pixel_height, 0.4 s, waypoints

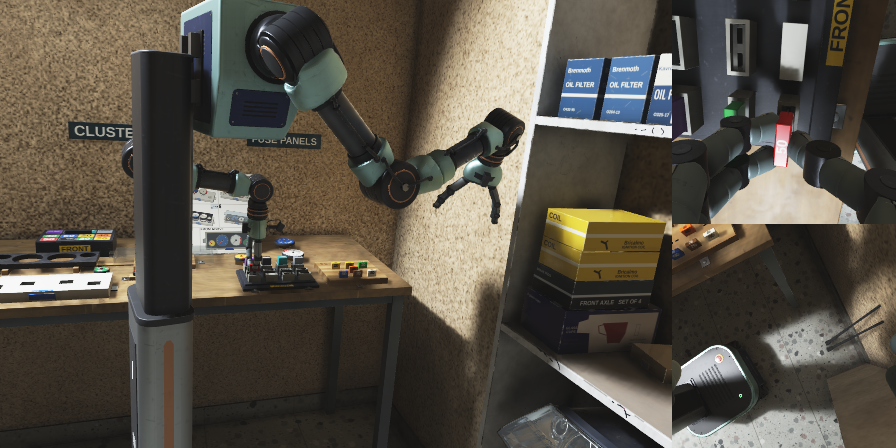R 349 244 1239, -12 90 42, 99 15 -4, 126, tips 0 -75 146, 12 74 147, -12 74 147. L -206 491 1419, -3 100 8, 33 9 -94, 2, tips 0 9 144, 12 -10 147, -12 -10 146. Base. Camera 561, 2 24 97, 100 -7 0

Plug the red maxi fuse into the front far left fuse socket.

R466209317500500500500 L253267060500500500498t500463472i500534478m500533480 B500500500
